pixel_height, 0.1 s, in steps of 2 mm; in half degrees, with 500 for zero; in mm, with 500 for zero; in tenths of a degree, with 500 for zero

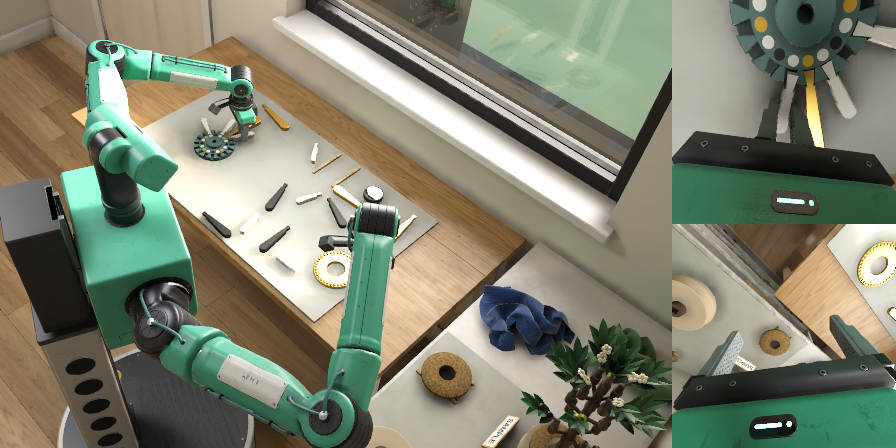R 138 1206 878, 1 100 1, -17 -1 99, 110. L -194 1509 1663, 0 100 0, -41 0 91, 15. Base. Camera 2317, 5 75 66, 100 -6 0

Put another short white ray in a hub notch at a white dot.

R366287555 L242136401500500500490 B500500500
